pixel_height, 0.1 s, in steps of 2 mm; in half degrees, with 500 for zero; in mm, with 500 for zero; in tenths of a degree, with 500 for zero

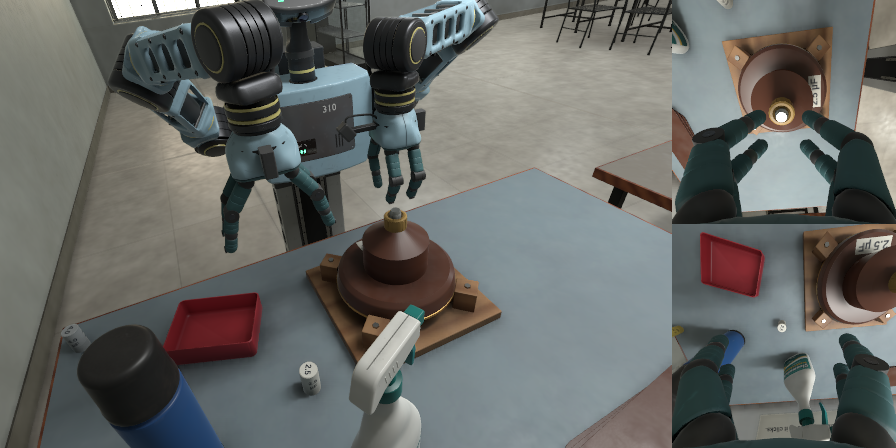R -102 281 405, 0 100 0, 94 0 33, 112, tips 19 -66 131, 19 66 131, -19 66 131, -19 -66 131. L 71 325 554, 0 100 0, -29 0 96, 37, tips 19 26 131, 19 -26 131, -19 -26 131, -19 27 131. Base. Camera 1459, -5 58 81, 100 9 0

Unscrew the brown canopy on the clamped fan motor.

R277221589500500500500 L393186565500503500501t500500500i500500500m500500500r500500500 B500500500
